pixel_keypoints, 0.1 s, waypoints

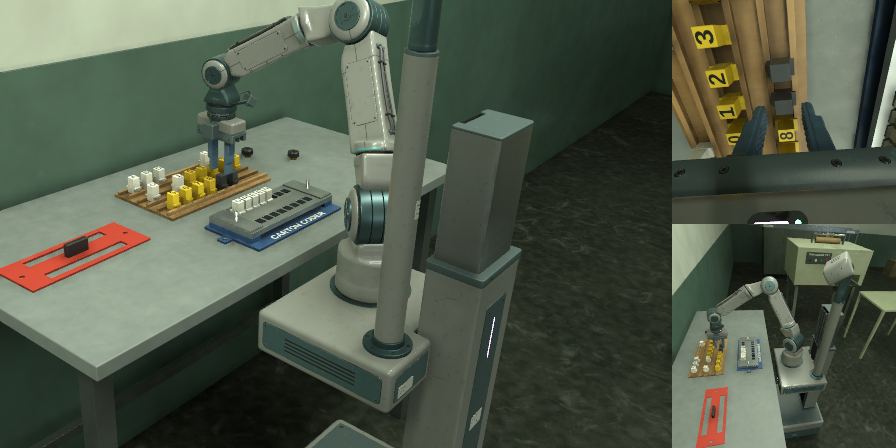R -268 -134 1761, -7 90 43, 81 31 -50, 36. Base. Camera 723, 7 -90 -43

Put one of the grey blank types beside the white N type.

R386354506377422506394432506 B500500500
